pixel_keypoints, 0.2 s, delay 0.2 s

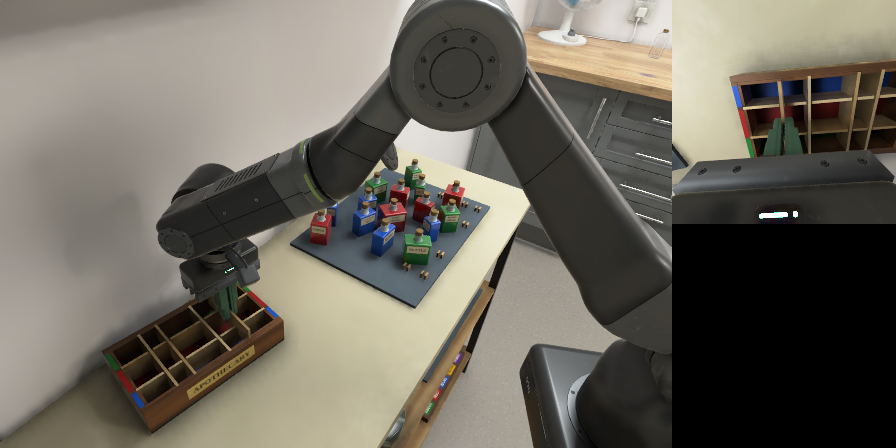R -180 141 734, -5 79 61, -71 41 -57, 3. Base. Camera 638, 4 -79 -61

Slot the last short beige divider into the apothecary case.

R386559518402628523384646511 B500500500
